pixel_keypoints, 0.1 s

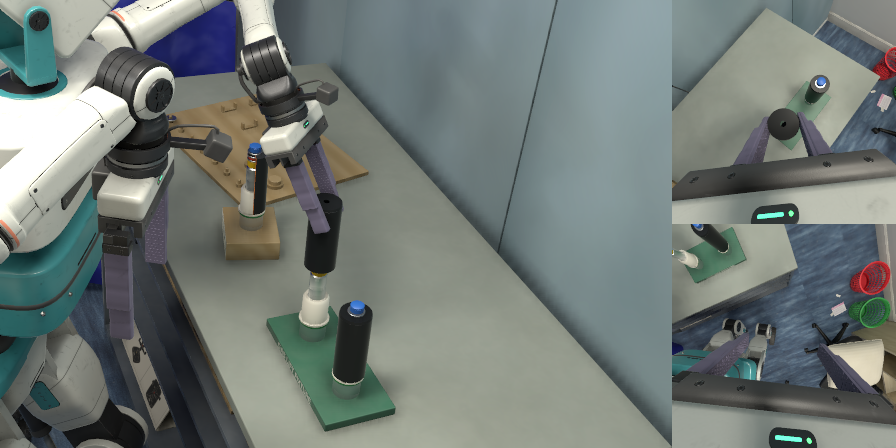R -223 73 1121, -10 82 56, -12 55 -82, 128. L -14 -14 1521, 34 86 39, -35 50 -79, 50. Base. Camera 1864, 10 -82 -56

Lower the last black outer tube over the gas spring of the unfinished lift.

R303463500 L462412513482526515495497510 B500500500
